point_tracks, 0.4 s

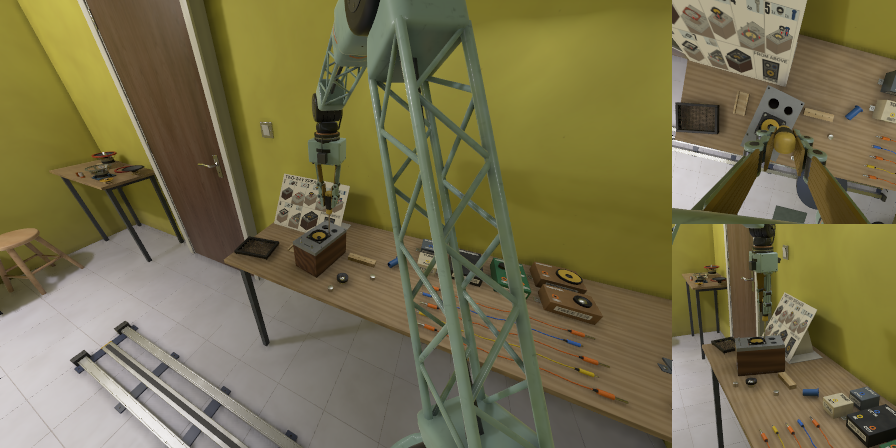R -29 -95 914, 1 84 54, 94 17 -28, 30. Base. Head -24 32. Camera 722, 0 -84 -54
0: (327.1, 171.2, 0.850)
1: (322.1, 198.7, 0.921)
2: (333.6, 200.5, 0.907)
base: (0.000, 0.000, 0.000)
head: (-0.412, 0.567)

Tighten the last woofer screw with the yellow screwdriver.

0: (327.8, 172.0, 0.850)
1: (325.7, 198.5, 0.930)
2: (331.1, 202.4, 0.900)
